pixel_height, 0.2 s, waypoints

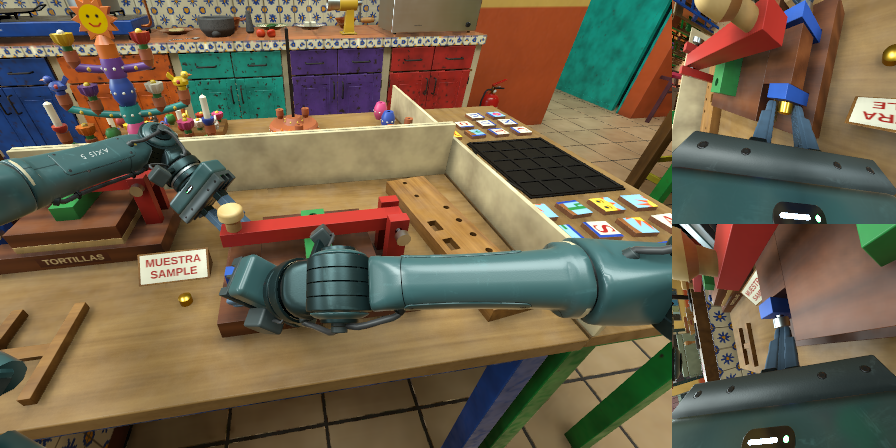R -139 357 290, -68 60 42, 70 71 11, 0. L -170 357 443, 69 61 -38, -69 72 -11, 24. Base. Head 20 38. Camera 425, 0 61 79, 100 0 0

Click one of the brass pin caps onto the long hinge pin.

R237297068500502499500 L240228068500502500509 B500500500 E500500
